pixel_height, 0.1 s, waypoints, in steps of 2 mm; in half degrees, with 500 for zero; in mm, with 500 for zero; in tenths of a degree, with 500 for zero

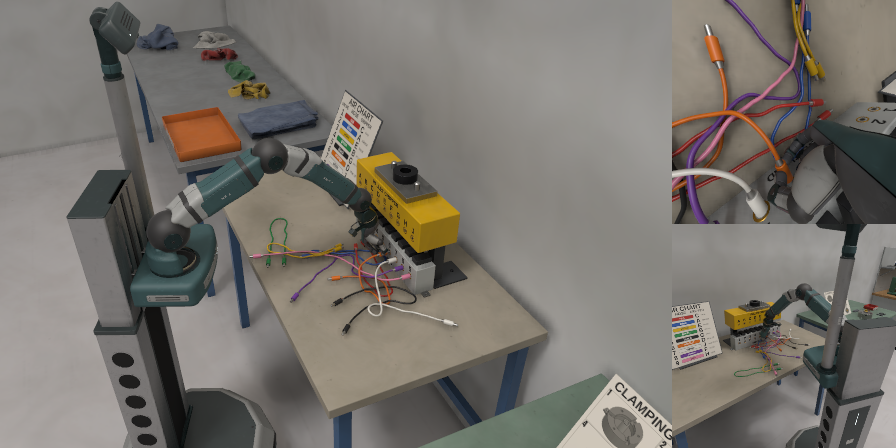R 148 1193 1569, 63 69 -34, -31 63 71, 3, tips 18 34 106, 19 58 108, 7 45 62. Base. Camera 2060, -1 56 83, 100 1 0

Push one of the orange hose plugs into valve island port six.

R385254434500500500497t503519489i503480486m500500500 B500500500
